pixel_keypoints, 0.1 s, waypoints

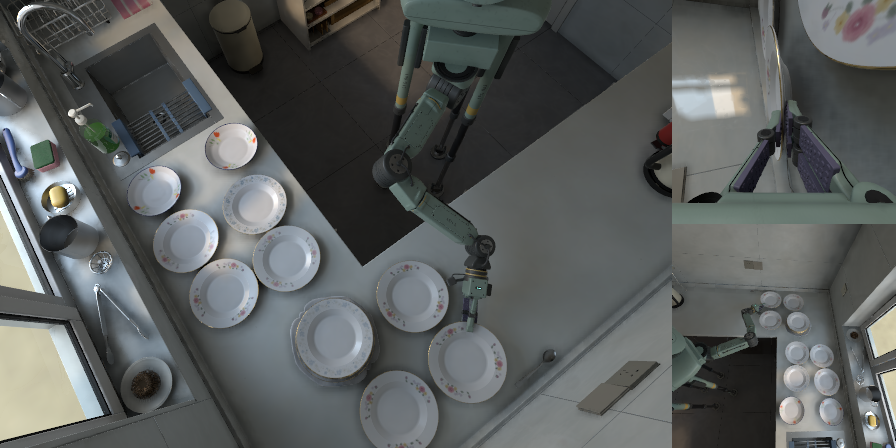R 406 310 1146, -14 99 -4, 9 5 99, 4. Base. Camera 2053, -5 -32 -95

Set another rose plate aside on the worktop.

R635593509631651512630650504 B500501500
